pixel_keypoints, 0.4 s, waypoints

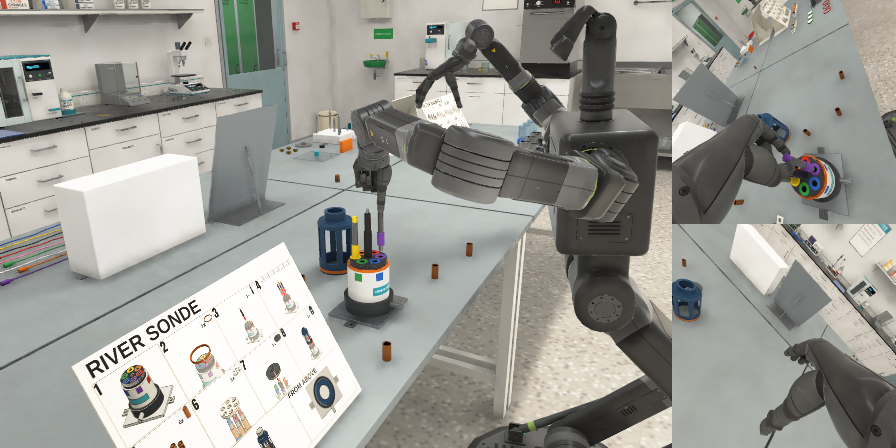R 307 -355 1636, 3 94 34, -96 -7 28, 96, tips 15 -12 123, 21 106 124, 4 106 125, -13 107 122, -28 104 102. L 96 -42 1193, 3 94 34, -2 34 -94, 1, tips 15 -34 124, 16 -57 126, 7 -45 65, -10 -42 58, -22 -41 52. Base. Camera 626, -3 -94 -34

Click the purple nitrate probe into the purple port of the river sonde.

R603258499621321500582320500 L543394501543477505543473500t501492498i501508497m500500500r500500500l501501500 B500500500
